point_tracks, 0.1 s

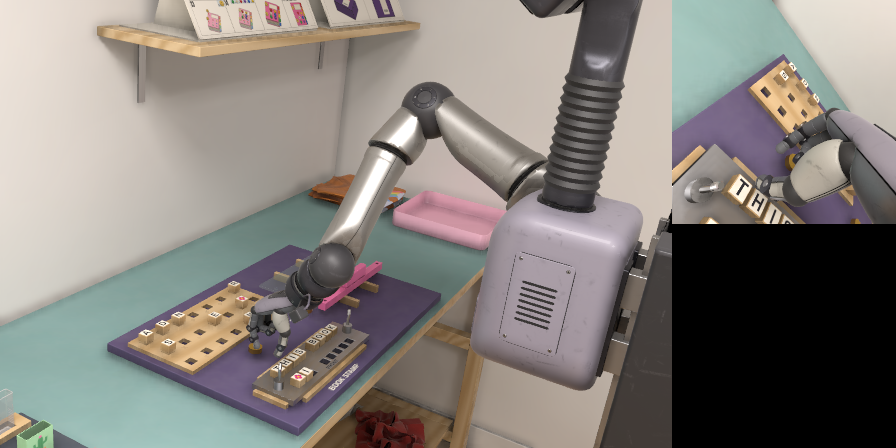R -114 204 1249, -10 93 36, -86 -26 43, 17, tips 12 19 105, 13 60 105, 5 36 61, -8 34 55. Base. Camera 726, 11 -93 -36
0: (271.6, 280.9, 1.207)
1: (275.4, 349.6, 1.241)
2: (257.3, 342.3, 1.257)
3: (0.012, 0.019, 0.105)
4: (0.013, 0.060, 0.105)
5: (0.005, 0.036, 0.061)
6: (-0.008, 0.034, 0.055)
base: (0.000, 0.000, 0.000)

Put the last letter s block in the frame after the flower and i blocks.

0: (230.9, 272.2, 1.217)
1: (235.7, 340.6, 1.252)
2: (218.1, 333.5, 1.268)
5: (0.005, 0.036, 0.062)
6: (-0.009, 0.034, 0.055)
